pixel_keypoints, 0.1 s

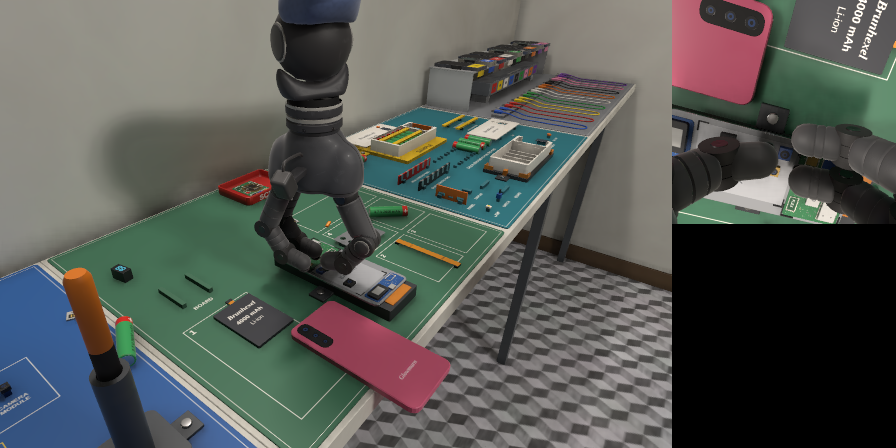R -22 51 551, 0 87 49, -90 -21 38, 7, tips 0 -16 158, 15 14 160, -15 14 160. Base. Camera 349, 1 -87 -49

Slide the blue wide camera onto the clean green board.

R479435507489568508474561505t500500500i500500500m500500500
